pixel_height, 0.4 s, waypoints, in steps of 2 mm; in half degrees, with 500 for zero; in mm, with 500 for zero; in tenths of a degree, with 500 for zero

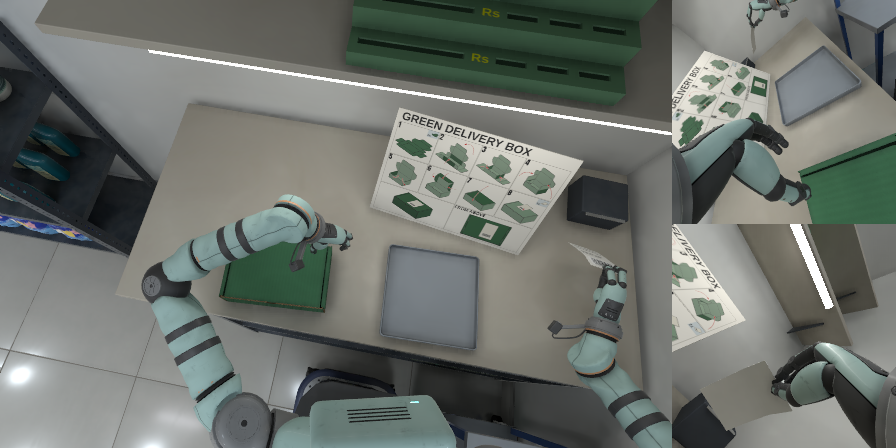R 597 825 191, 41 47 78, 12 -87 47, 0, tips 13 38 103, 19 46 104, 3 44 105. L -11 860 253, -16 99 -5, -96 -16 -22, 53, tips 13 -7 105, 18 -72 105, 4 -72 105. Base. Camera 1861, 1 94 34, 100 -1 0

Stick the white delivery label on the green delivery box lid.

R606271518500500500501t502525487i497483491m501490495 L327247501500500500501t500500500i500500500m500502500 B500500500
